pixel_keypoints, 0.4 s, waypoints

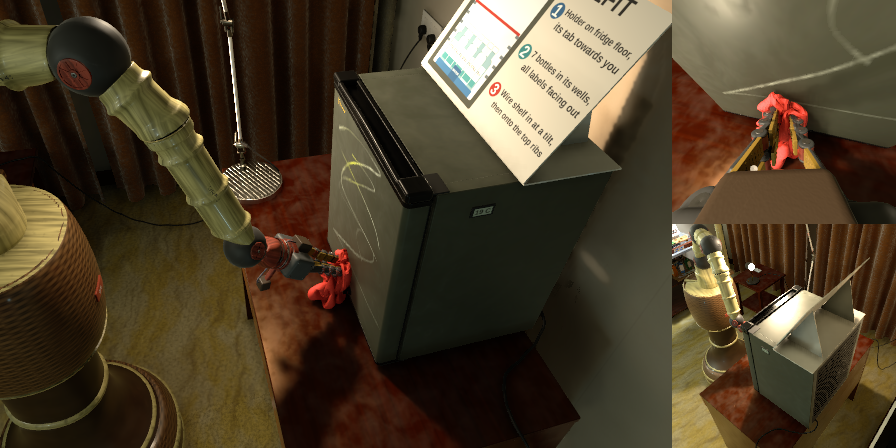R -5 99 1219, 61 21 77, 54 60 -59, 15. Base. Camera 1780, 5 -72 -69

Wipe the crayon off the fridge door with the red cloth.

R477602434509604437516617439 B500500500
